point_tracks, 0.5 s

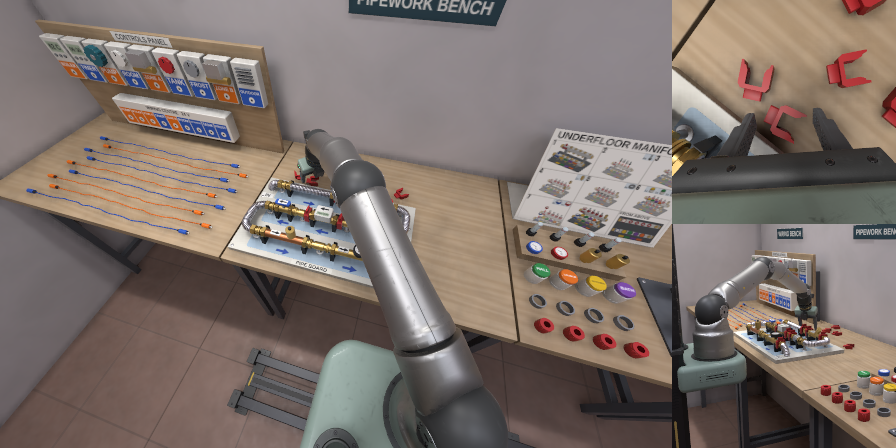R -91 -184 973, -17 28 95, 89 -37 27, 68. Base. Camera 707, 0 -59 -81
0: (314.3, 159.1, 0.860)
1: (300.8, 178.9, 0.961)
2: (321.6, 171.6, 0.985)
base: (0.000, 0.000, 0.000)

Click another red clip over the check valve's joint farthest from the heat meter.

0: (314.3, 162.0, 0.873)
1: (301.1, 181.2, 0.975)
2: (321.5, 173.9, 0.998)
